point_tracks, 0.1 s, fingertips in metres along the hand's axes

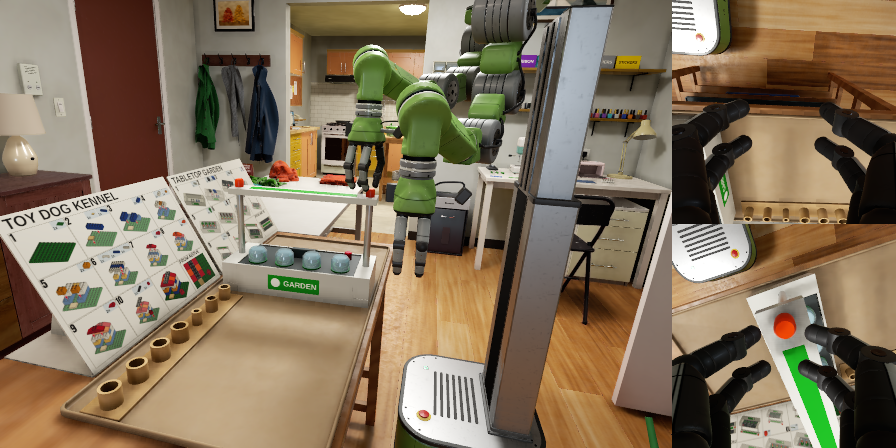R 65 -96 912, -5 96 27, -48 22 -85, 37, tips 18 -27 146, 18 26 146, -18 21 146, -18 -21 147. L 130 63 692, -3 96 29, -21 28 -94, 60, tips 18 38 146, 18 -38 146, -18 -38 146, -18 38 146. Base. Camera 453, 3 -96 -29
0: (366.4, 129.5, 0.879)
1: (367.6, 180.5, 0.936)
2: (357.4, 183.6, 0.887)
3 thumb: (0.018, -0.027, 0.146)
4 index: (0.018, 0.026, 0.146)
5 middle: (-0.018, 0.021, 0.146)
6 ring: (-0.018, -0.021, 0.147)
10: (414.3, 192.6, 0.657)
11: (407.3, 267.3, 0.654)
12: (408.7, 250.8, 0.729)
13 thumb: (0.018, 0.038, 0.146)
14 index: (0.018, -0.038, 0.146)
15 middle: (-0.018, -0.038, 0.146)
16 ring: (-0.018, 0.038, 0.146)
base: (0.000, 0.000, 0.000)

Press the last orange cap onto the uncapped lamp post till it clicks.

0: (371.1, 114.9, 0.875)
1: (374.5, 166.4, 0.944)
2: (359.4, 170.1, 0.872)
3 thumb: (0.018, -0.042, 0.147)
4 index: (0.018, 0.041, 0.147)
5 middle: (-0.018, 0.039, 0.147)
6 ring: (-0.018, -0.039, 0.147)
10: (414.4, 192.6, 0.657)
11: (407.4, 267.3, 0.654)
12: (408.8, 250.8, 0.730)
15 middle: (-0.018, -0.039, 0.146)
16 ring: (-0.018, 0.039, 0.146)
